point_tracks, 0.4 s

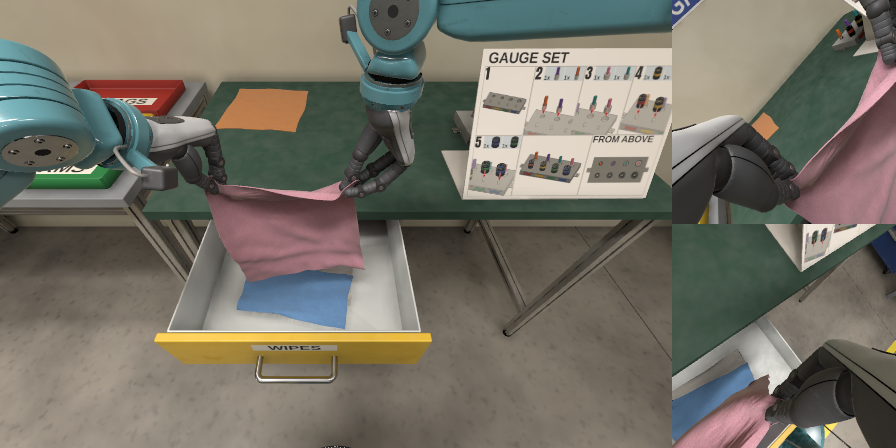R 22 -57 421, -60 60 53, 79 30 54, 0, tips 16 42 126, 22 52 126, 5 46 125. L -177 -58 422, 4 54 84, -25 82 -52, 0, tips 13 -42 124, 22 -49 125, 6 -51 125. Base. Head 0 49. Camera 1311, 0 -66 -75
0: (410.5, 119.2, 0.357)
1: (344.9, 181.6, 0.416)
2: (355.2, 186.7, 0.427)
3: (0.016, 0.042, 0.126)
4: (0.022, 0.052, 0.126)
5: (0.005, 0.046, 0.125)
10: (172.1, 112.4, 0.321)
11: (211.3, 188.4, 0.417)
12: (217.7, 178.2, 0.427)
13: (0.013, -0.042, 0.124)
14: (0.022, -0.049, 0.125)
15: (0.006, -0.051, 0.125)
base: (0.000, 0.000, 0.000)
head: (0.000, 0.850)

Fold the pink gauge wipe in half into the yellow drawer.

0: (407.1, 145.4, 0.370)
1: (344.1, 202.4, 0.429)
2: (354.1, 206.8, 0.440)
3: (0.019, 0.075, 0.110)
4: (0.018, 0.028, 0.115)
5: (0.005, 0.037, 0.120)
10: (178.5, 132.5, 0.335)
11: (213.1, 203.8, 0.428)
12: (219.5, 193.8, 0.439)
13: (0.019, -0.071, 0.110)
14: (0.019, -0.030, 0.116)
15: (0.005, -0.041, 0.120)
